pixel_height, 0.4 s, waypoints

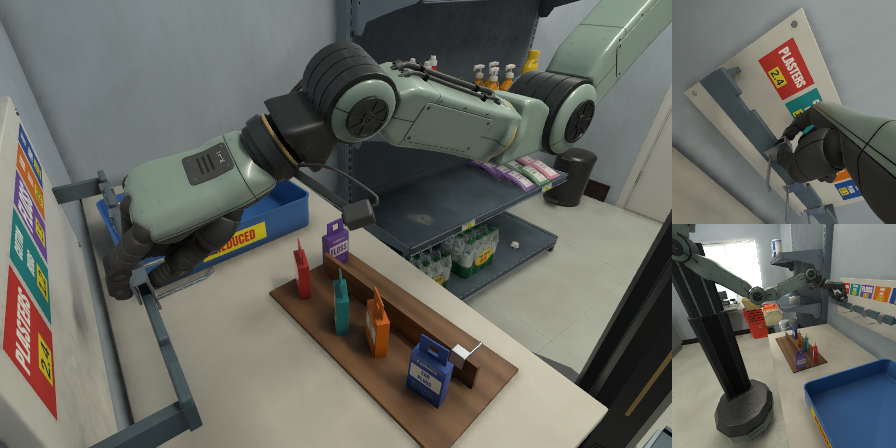R -181 258 304, -46 87 17, -77 -30 -56, 0, tips 24 67 141, 28 97 151, 7 43 92, -13 40 81. Camera 552, 0 54 84, 100 1 0

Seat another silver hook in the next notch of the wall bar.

R172288271498500503500t500507496i500496500m500499500r500500500
